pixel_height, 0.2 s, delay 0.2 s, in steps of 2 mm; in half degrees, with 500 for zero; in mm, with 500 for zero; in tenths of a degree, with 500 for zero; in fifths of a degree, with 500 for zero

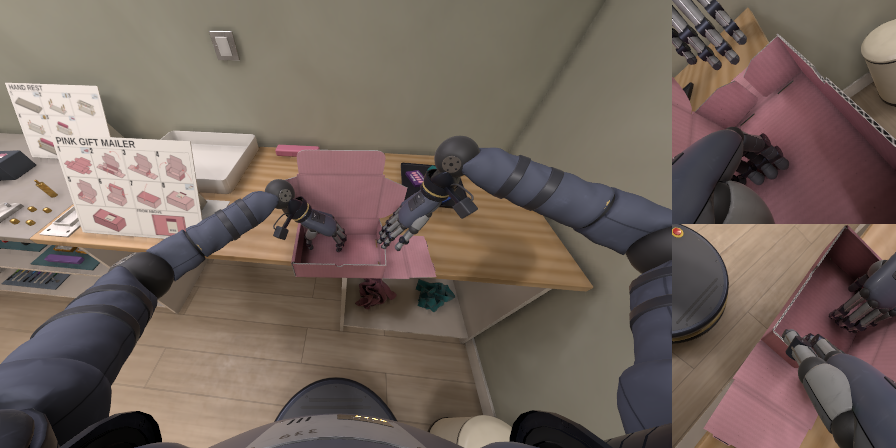R 219 446 351, 47 88 -1, -88 47 3, 29, tips 56 104 75, 27 143 97, 4 153 102, -18 145 98, -40 120 88. L -34 558 402, 0 100 1, -100 0 5, 67, tips 16 -5 124, 21 -88 125, 4 -86 125, -12 -88 122, -27 -90 109. Base. Head 0 49. Camera 1375, 0 75 66, 100 0 0

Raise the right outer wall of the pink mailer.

R422236465498500501500t499500500i499501500m500500500r501501499l499503497 L323249399499500501497t500497500i500501501m500499501r500500500l500499500 B500500500
